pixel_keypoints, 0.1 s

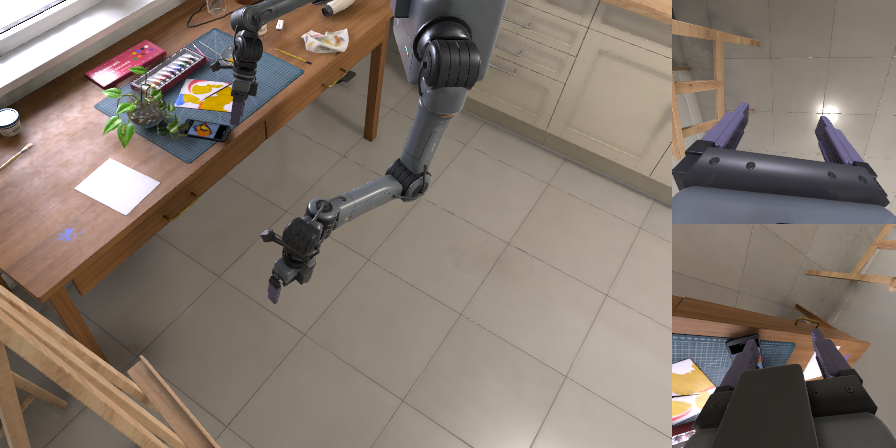R -303 -327 1808, -24 86 45, 2 47 -89, 77. L -116 156 1477, -19 61 77, 71 -45 54, 94. Base. Camera 1344, 3 -63 -78

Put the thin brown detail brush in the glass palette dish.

R405269520402323509393327529 L459551500 B500500500
